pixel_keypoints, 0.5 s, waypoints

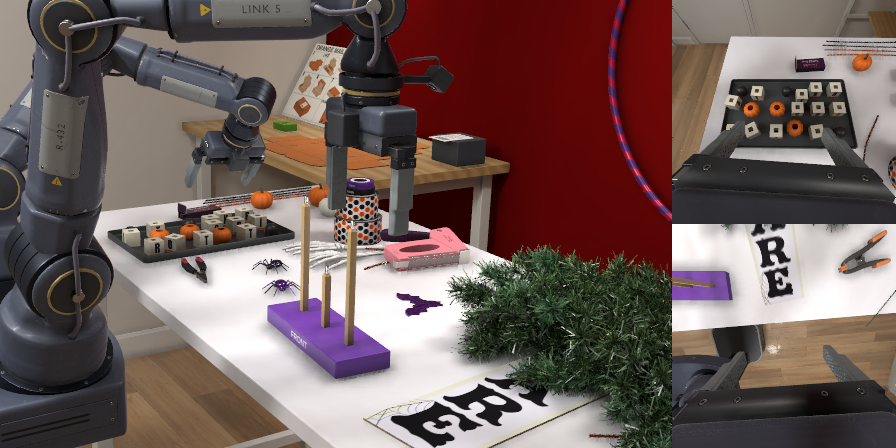R 34 -15 1033, -3 96 27, 54 24 -80, 110. L -233 -88 1831, -39 60 70, 86 -5 51, 110. Base. Camera 571, 3 -96 -27

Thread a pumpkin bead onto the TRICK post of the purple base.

R533319500 L403379503414432505355442503
